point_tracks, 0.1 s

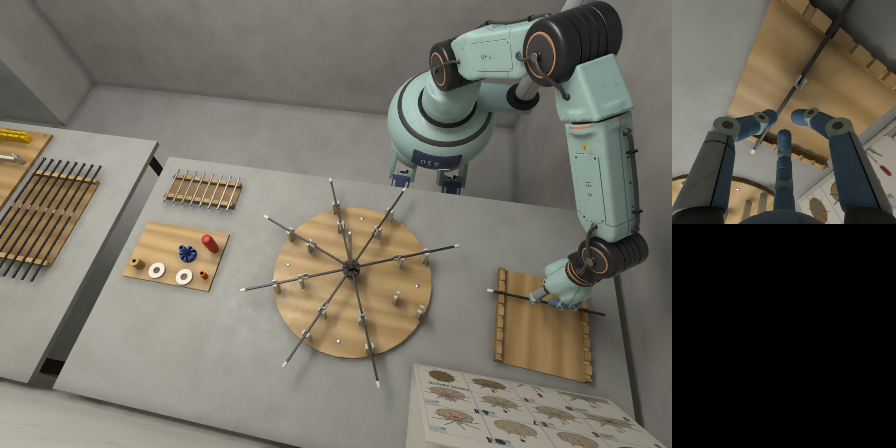R 483 166 861, 4 47 88, -23 86 -45, 19, tips 0 -18 147, 15 9 147, -15 9 147. Base. Camera 929, -5 -47 -88
0: (571.7, 277.3, 0.755)
1: (544.7, 287.2, 0.870)
2: (545.0, 303.4, 0.852)
3: (0.000, -0.018, 0.147)
4: (0.015, 0.009, 0.147)
5: (-0.015, 0.009, 0.147)
base: (0.000, 0.000, 0.000)

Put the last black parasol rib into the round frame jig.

0: (568.7, 280.0, 0.769)
1: (542.9, 289.8, 0.883)
2: (543.2, 305.8, 0.865)
4: (0.015, 0.010, 0.146)
5: (-0.015, 0.009, 0.146)
